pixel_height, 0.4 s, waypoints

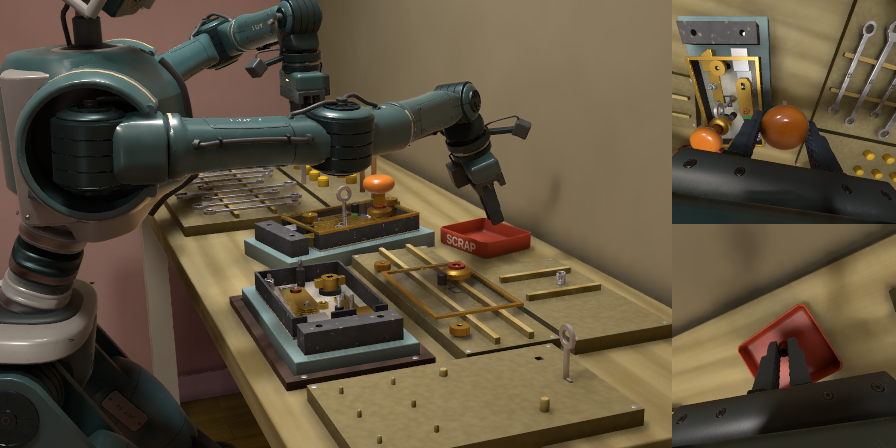R 243 422 1514, 33 92 23, 19 18 -97, 12. L -65 312 1610, -1 100 0, -32 0 95, 51. Base. Camera 460, -1 27 96, 100 3 0

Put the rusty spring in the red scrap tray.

R491223020499498501488 L303141149500500500490
